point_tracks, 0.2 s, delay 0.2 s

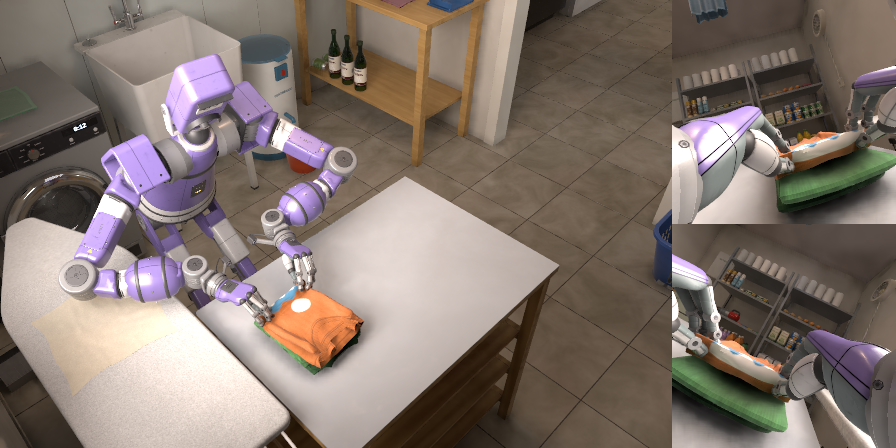R -177 234 1556, 66 73 21, 52 -23 -83, 2, tips 17 36 126, 21 53 126, 9 53 128, -13 48 122. L -94 166 1627, 22 97 -14, -52 23 82, 2, tips 14 -37 126, 21 -54 127, 1 -53 127, -12 -47 122. Base. Camera 2102, -3 -74 -67
0: (233.9, 281.3, 1.531)
1: (264.3, 314.7, 1.565)
2: (267.9, 313.8, 1.547)
3: (0.017, 0.036, 0.126)
4: (0.021, 0.053, 0.126)
5: (0.009, 0.053, 0.128)
6: (-0.013, 0.048, 0.122)
10: (290.6, 241.5, 1.643)
11: (298.1, 285.5, 1.636)
12: (302.0, 284.3, 1.618)
13: (0.014, -0.037, 0.126)
14: (0.021, -0.054, 0.127)
15: (0.001, -0.053, 0.127)
16: (-0.012, -0.047, 0.122)
base: (0.000, 0.000, 0.000)

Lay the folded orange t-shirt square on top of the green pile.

0: (231.4, 279.0, 1.533)
1: (262.0, 312.4, 1.567)
2: (265.3, 311.6, 1.550)
3: (0.020, 0.077, 0.106)
4: (0.019, 0.029, 0.116)
5: (0.005, 0.037, 0.120)
6: (-0.012, 0.048, 0.122)
10: (288.5, 240.0, 1.645)
11: (296.2, 283.8, 1.637)
12: (299.6, 282.7, 1.620)
13: (0.020, -0.077, 0.105)
14: (0.019, -0.030, 0.115)
15: (0.004, -0.039, 0.119)
